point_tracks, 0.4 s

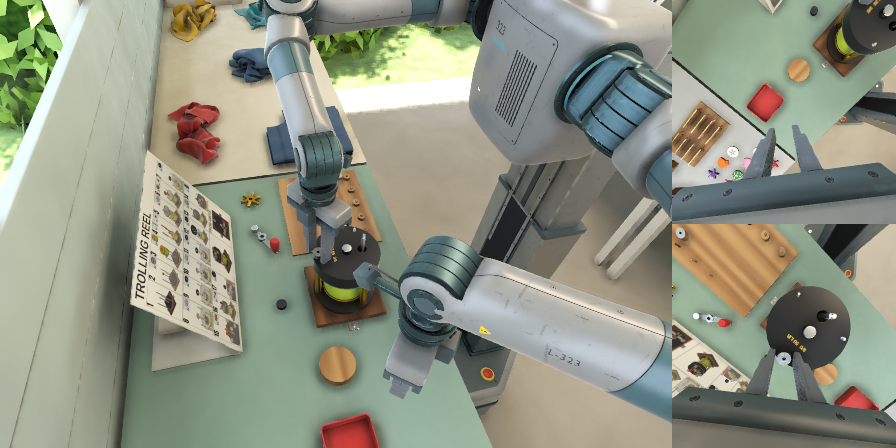R -38 59 887, -4 67 74, 74 52 -43, 33. L 101 229 618, -3 67 74, 44 -66 61, 31. Base. Camera 874, 3 -67 -74
0: (317.7, 211.7, 0.798)
1: (308.8, 243.7, 0.899)
2: (326.4, 257.1, 0.876)
10: (416.7, 339.5, 0.528)
11: (408.0, 361.6, 0.633)
12: (396.5, 391.7, 0.602)
base: (0.000, 0.000, 0.000)

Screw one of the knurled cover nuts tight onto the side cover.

0: (317.7, 211.9, 0.798)
1: (312.6, 243.9, 0.898)
2: (322.6, 256.9, 0.876)
10: (416.5, 339.4, 0.529)
11: (408.0, 361.7, 0.633)
12: (396.4, 391.7, 0.602)
